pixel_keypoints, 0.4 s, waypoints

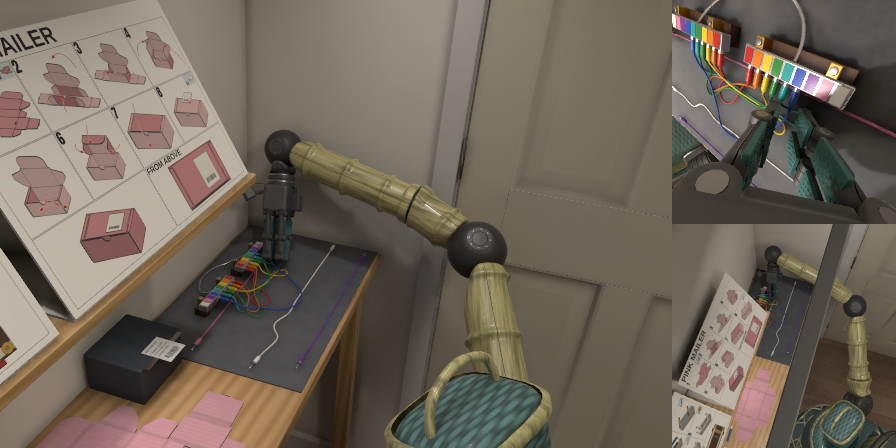R -134 62 1379, -7 100 -2, 22 3 97, 21. Base. Camera 763, 6 -87 -48

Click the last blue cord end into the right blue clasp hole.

R446449494436529481447530505 B500500500
